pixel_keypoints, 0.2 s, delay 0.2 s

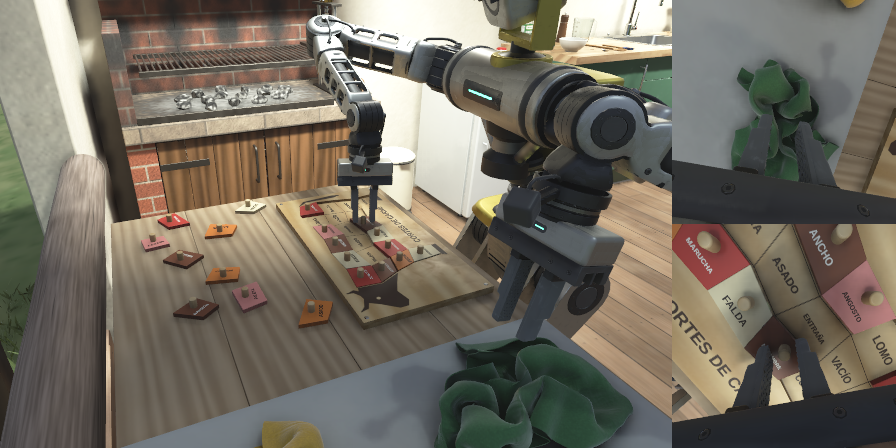R 59 -17 1028, 1 94 35, -100 2 -5, 25. L 189 99 505, -22 91 35, -44 -42 80, 25. Base. Camera 498, 0 -88 -47

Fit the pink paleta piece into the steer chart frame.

R524389481534474480512475481 L722483500 B500500500
